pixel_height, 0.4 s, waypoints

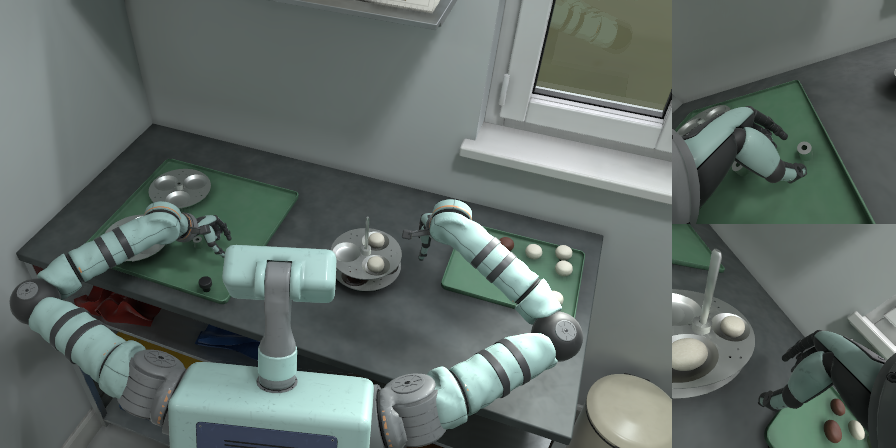R 188 1049 1055, -15 99 5, 6 -5 100, 36, tips 13 6 104, 12 72 105, 6 36 62. L -265 1101 1108, 47 88 -6, -12 0 -99, 27, tips 13 -12 104, 13 -66 105, 6 -37 62. Base. Camera 1155, 0 68 73, 100 0 0

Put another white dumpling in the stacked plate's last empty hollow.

R480241082504467473501t500501500i500500500m500500500 L224244054500500500501t500500500i500499500m500500500 B500500500
